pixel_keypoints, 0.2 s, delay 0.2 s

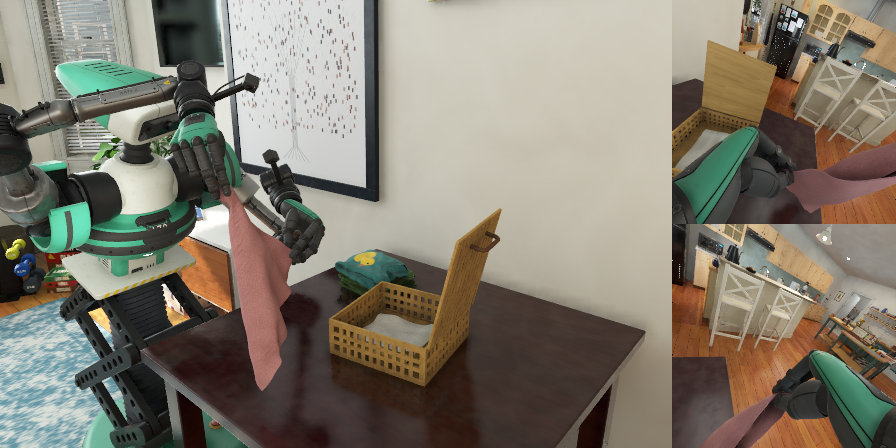R -184 -56 840, 25 96 8, 5 7 -100, 0, tips 17 40 125, 24 51 126, 6 46 125, -11 43 56, -22 42 51. L -82 60 1012, -26 79 -56, -96 -13 25, 0, tips 14 -39 125, 24 -49 125, 4 -48 126, -10 -43 56, -22 -42 51. Camera 1352, -3 -95 -32

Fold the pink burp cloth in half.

R351343488378452497376453492t500521492i497489496m500492496r500500500l501499501 L477451478453528496462531493t503479492i497509496m501509495r500500500l500500500
